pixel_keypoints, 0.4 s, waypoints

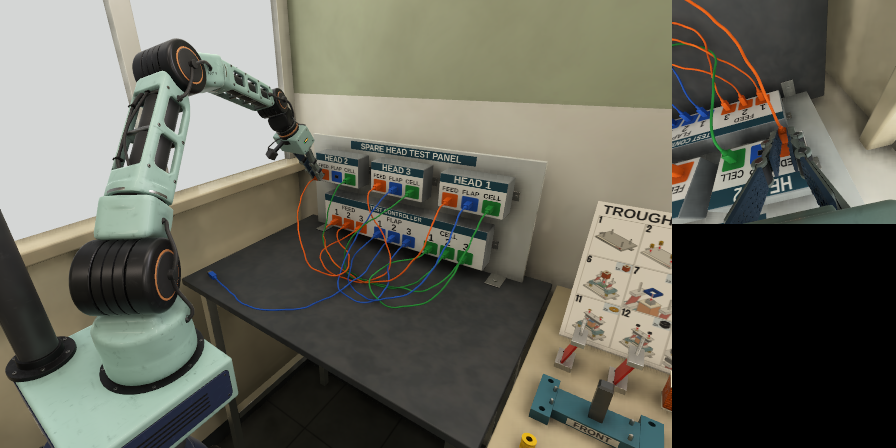R -64 -161 1182, 38 56 74, -78 -24 58, 13. Base. Camera 570, -3 -91 -41

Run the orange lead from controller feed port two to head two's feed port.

R462383500482422504476421498 B500500500
